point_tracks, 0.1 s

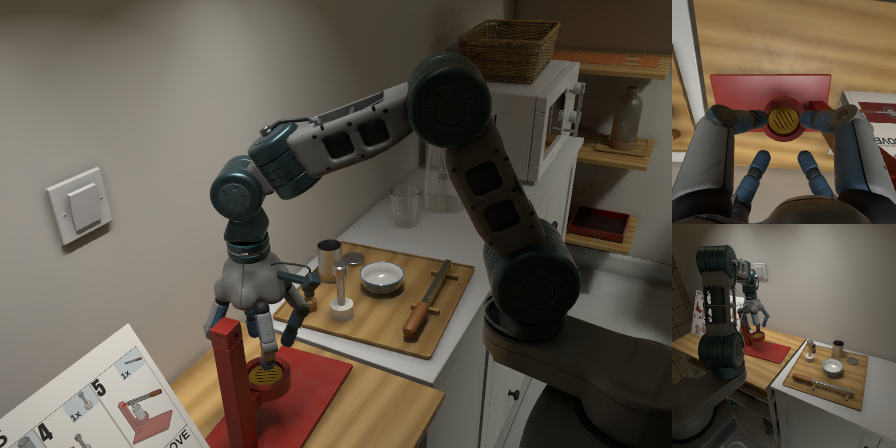R -115 183 914, 4 89 46, -94 19 -29, 62, tips 0 -41 158, 40 0 157, 0 40 157, -40 0 158. Camera 740, -4 -89 -46
0: (251.4, 276.1, 0.859)
1: (285.3, 335.8, 0.926)
2: (233.2, 349.1, 0.902)
3: (0.000, -0.041, 0.158)
4: (0.040, 0.000, 0.157)
5: (0.000, 0.040, 0.157)
6: (-0.040, 0.000, 0.158)

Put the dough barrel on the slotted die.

0: (251.0, 273.8, 0.857)
1: (284.9, 333.9, 0.923)
2: (233.3, 347.1, 0.900)
3: (0.000, -0.040, 0.158)
4: (0.041, 0.000, 0.157)
5: (0.000, 0.041, 0.157)
